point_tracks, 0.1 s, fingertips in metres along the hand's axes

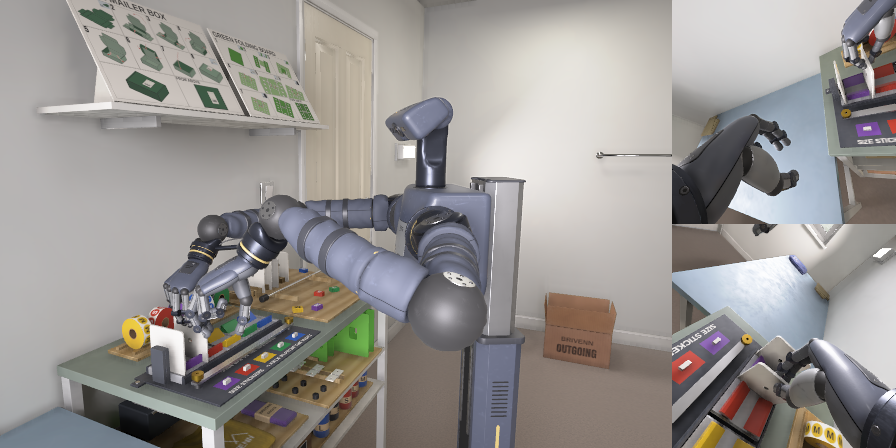R -336 220 1029, -6 99 16, -36 13 -92, 1, tips 15 37 124, 24 54 125, 7 52 125, -10 43 56, -22 41 51. L -194 179 773, 0 99 16, 100 0 2, 38, tips 15 -20 124, 24 -73 125, 6 -73 125, -10 -40 66, -22 -39 59. Base. Camera 492, 0 -99 -16
0: (188.5, 268.3, 1.010)
1: (191.3, 317.7, 1.038)
2: (185.3, 320.6, 1.019)
3 thumb: (0.015, 0.037, 0.124)
4 index: (0.024, 0.054, 0.125)
5 middle: (0.007, 0.052, 0.125)
6 ring: (-0.010, 0.043, 0.056)
7 little: (-0.022, 0.041, 0.051)
10: (219.9, 258.9, 0.754)
11: (239.4, 326.8, 0.773)
12: (205.4, 327.0, 0.772)
13 thumb: (0.015, -0.020, 0.124)
14 index: (0.024, -0.073, 0.125)
15 middle: (0.006, -0.073, 0.125)
16 ring: (-0.010, -0.040, 0.066)
17 little: (-0.022, -0.039, 0.059)
base: (0.000, 0.000, 0.000)

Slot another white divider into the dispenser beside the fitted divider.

0: (188.3, 268.1, 1.009)
1: (191.0, 317.5, 1.038)
2: (185.2, 320.3, 1.019)
3 thumb: (0.015, 0.036, 0.124)
4 index: (0.024, 0.055, 0.125)
5 middle: (0.006, 0.053, 0.125)
7 little: (-0.021, 0.041, 0.052)
10: (219.7, 259.1, 0.754)
11: (239.4, 326.9, 0.774)
12: (205.3, 327.2, 0.772)
13 thumb: (0.015, -0.019, 0.124)
14 index: (0.024, -0.073, 0.126)
17 little: (-0.021, -0.039, 0.058)
base: (0.000, 0.000, -0.001)
